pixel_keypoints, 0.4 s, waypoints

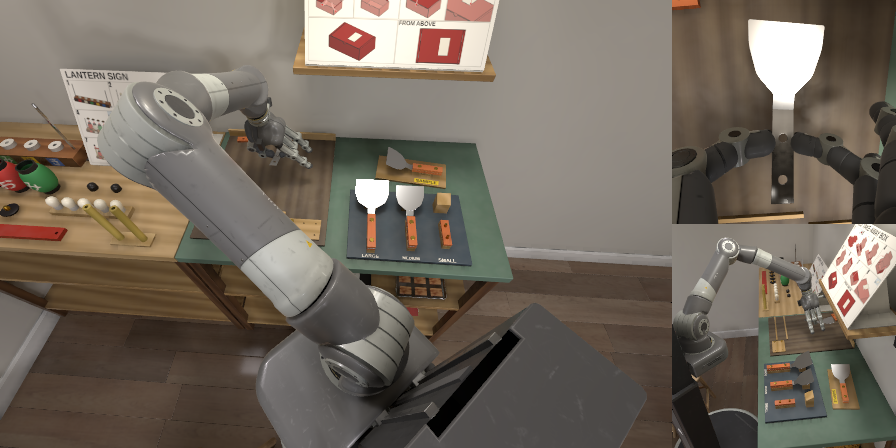R -186 -219 971, 10 36 93, 99 5 -12, 14, tips 0 -21 158, 30 96 176, 0 17 161, -30 103 173. Base. Head -40 56. Camera 771, 0 -56 -83

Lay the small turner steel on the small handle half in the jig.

R446348433452387440458387442t500515491i500500500m500477486r500503498 B500500500
